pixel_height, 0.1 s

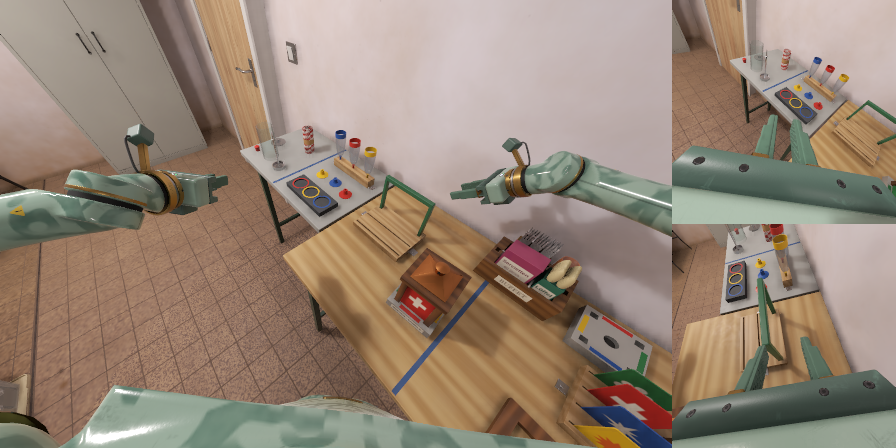R 346 405 476, -47 68 57, 77 0 63, 46. L -258 300 389, 17 49 86, 98 0 -19, 19. Base. Head 6 49. Camera 630, 0 75 66, 100 0 0

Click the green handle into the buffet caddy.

R440186218502500501500 L215179330 B500500500
